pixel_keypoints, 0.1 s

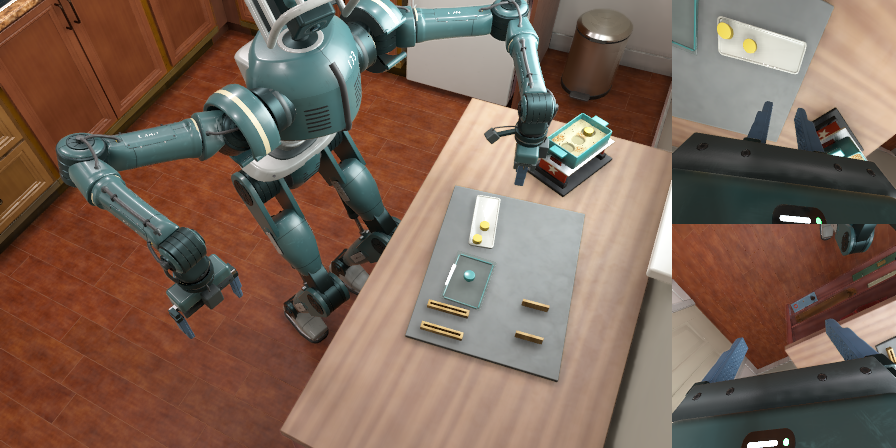R -238 169 1144, 8 60 79, 70 -60 39, 110. L 441 -119 1408, 8 60 79, 25 -78 57, 32. Base. Camera 1221, -8 -60 -79

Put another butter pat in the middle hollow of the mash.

R361579500 L673401504669442502662465504 B500500500
